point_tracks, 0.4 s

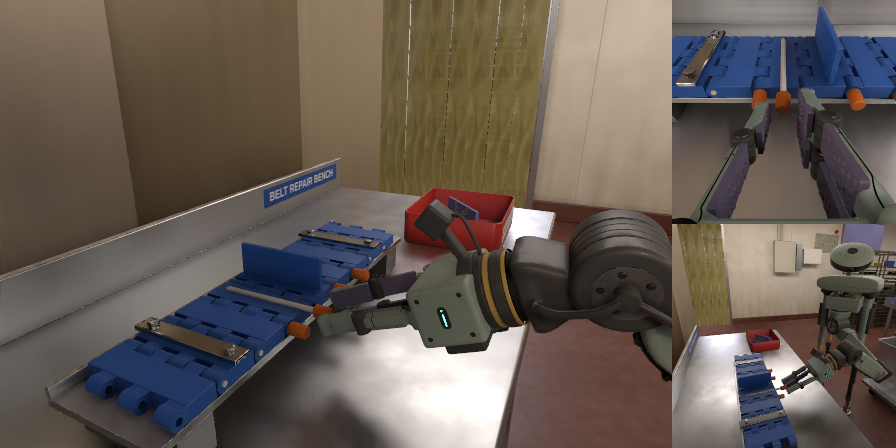R 8 92 463, -81 24 53, 47 -28 84, 24. Base. Camera 302, -1 -95 -32
0: (455.7, 295.2, 0.399)
1: (332.8, 324.4, 0.444)
2: (352.4, 304.8, 0.481)
base: (0.000, 0.000, 0.000)

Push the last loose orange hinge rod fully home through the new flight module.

0: (445.0, 299.2, 0.404)
1: (328.5, 324.0, 0.456)
2: (341.2, 311.5, 0.479)
